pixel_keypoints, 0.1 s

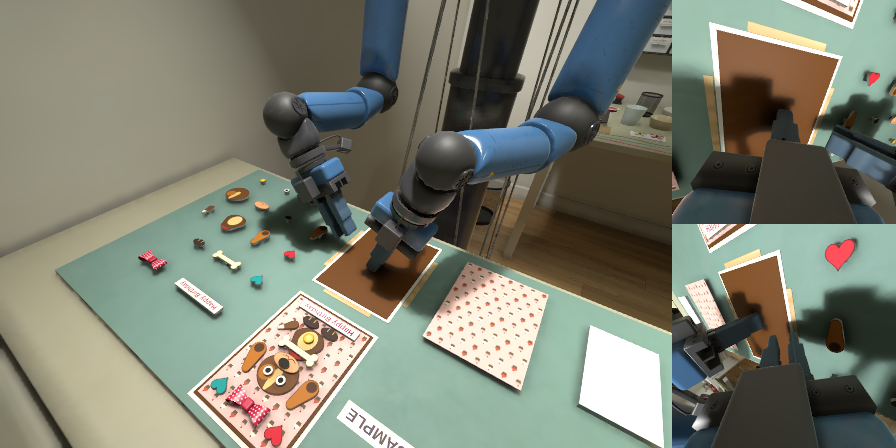R 14 8 618, 45 87 21, -66 17 73, 16. L 70 66 584, -32 66 68, -75 -61 24, 0. Base. Camera 423, 1 -81 -59

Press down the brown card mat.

R476419498513503499500508499 L569490507534553506543564506
